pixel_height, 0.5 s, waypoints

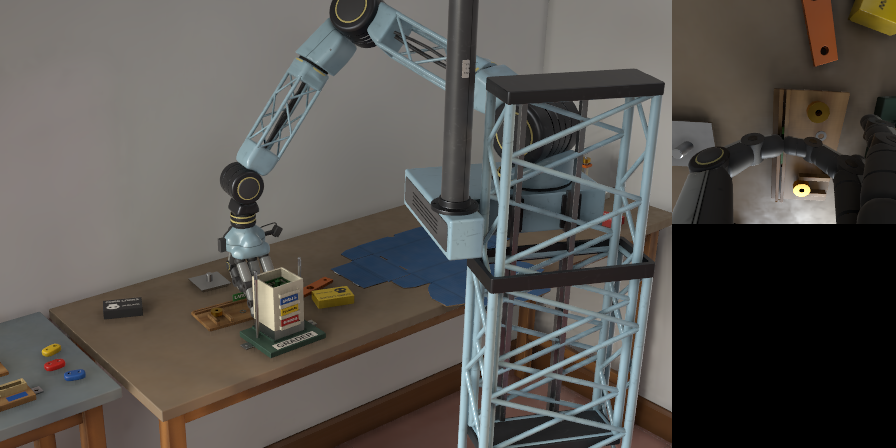R -218 1047 2138, 0 100 1, 53 1 -85, 0, tips 0 -12 158, 30 105 171, 0 7 160, -30 105 171. Base. Camera 1078, 0 38 93, 100 0 0

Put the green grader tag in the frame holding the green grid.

R245283051t500507496i500491504m500490494r500491504 B500500500
